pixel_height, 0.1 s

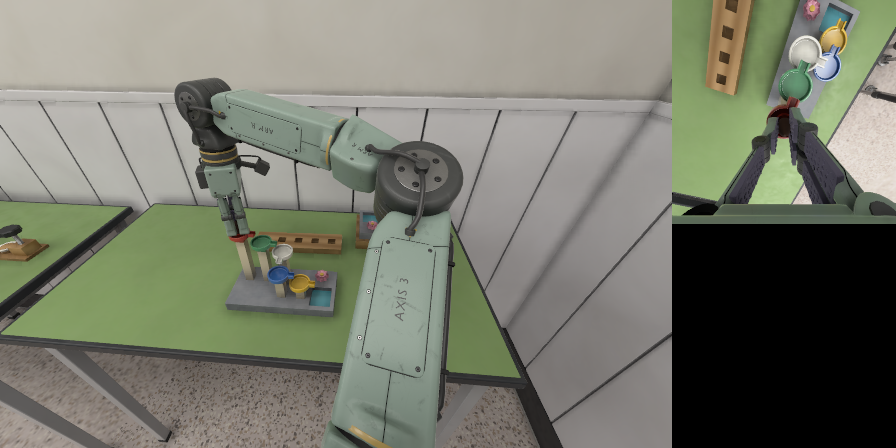R -215 342 462, -1 100 -2, 26 -1 -97, 13. Base. Camera 530, 0 59 81, 100 0 0

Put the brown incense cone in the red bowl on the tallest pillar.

R236224188500500500514
